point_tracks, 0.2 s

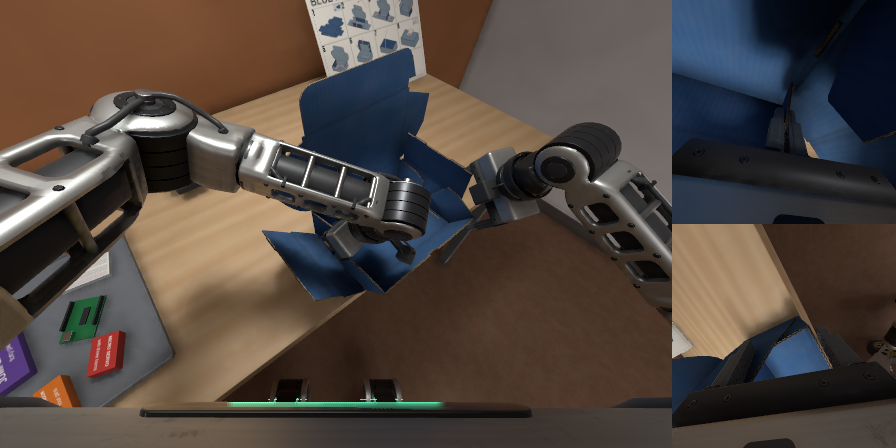R 255 -42 508, -13 18 97, 28 95 -14, 85. L -7 19 507, -43 17 89, -67 60 -44, 3. Base. Head 0 55. Camera 478, 0 -58 -82
0: (513.5, 180.9, 0.391)
1: (455.1, 176.9, 0.516)
2: (474.0, 227.0, 0.501)
10: (364.0, 222.2, 0.401)
11: (327.7, 236.1, 0.502)
12: (335.5, 228.9, 0.512)
base: (0.000, 0.000, 0.000)
head: (0.001, 0.959)

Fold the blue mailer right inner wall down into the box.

0: (502.2, 177.9, 0.396)
1: (450.6, 173.1, 0.519)
2: (463.5, 220.5, 0.508)
10: (365.1, 234.2, 0.414)
11: (328.4, 241.4, 0.516)
12: (335.2, 235.2, 0.524)
base: (0.000, 0.000, 0.001)
head: (0.001, 0.957)
